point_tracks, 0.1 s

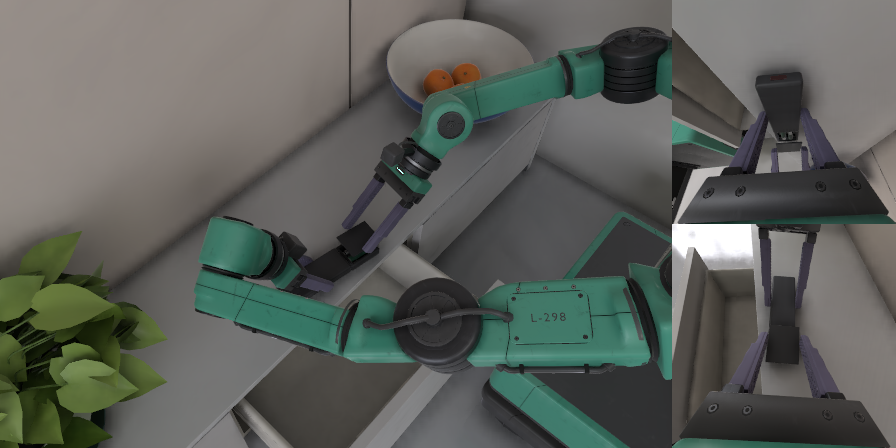R 39 16 926, -56 75 35, -57 -65 49, 47. L -33 80 916, 44 23 87, -60 -64 48, 47. Camera 1069, -2 -59 -81
0: (402.9, 175.4, 0.885)
1: (371.3, 246.4, 0.910)
2: (347.0, 219.3, 0.943)
10: (275.2, 259.3, 0.812)
11: (302.6, 258.6, 0.932)
12: (326.9, 286.8, 0.900)

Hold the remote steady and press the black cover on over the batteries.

0: (400.3, 180.5, 0.891)
1: (368.3, 249.5, 0.918)
2: (346.9, 227.0, 0.945)
10: (275.3, 259.1, 0.812)
11: (304.4, 260.5, 0.930)
12: (325.0, 284.5, 0.902)
